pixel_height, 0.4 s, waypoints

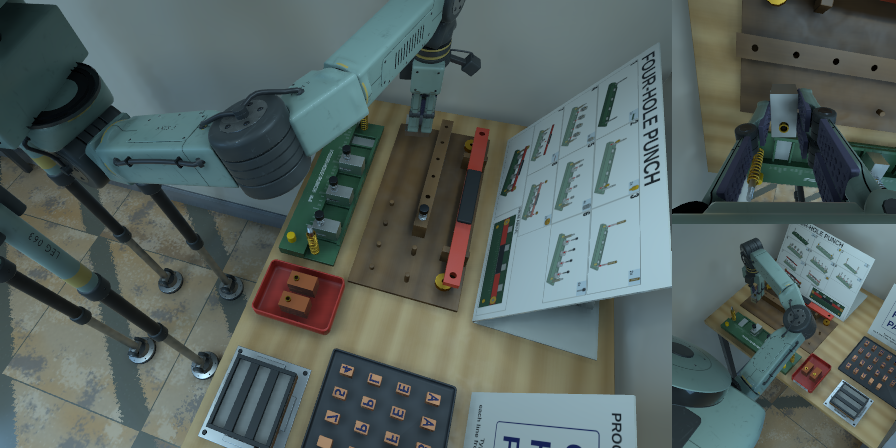R 128 589 601, 1 100 0, -17 0 -99, 25. Base. Camera 687, -6 85 52, 100 7 0

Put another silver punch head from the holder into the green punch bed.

R395091155500508500483 B500500500
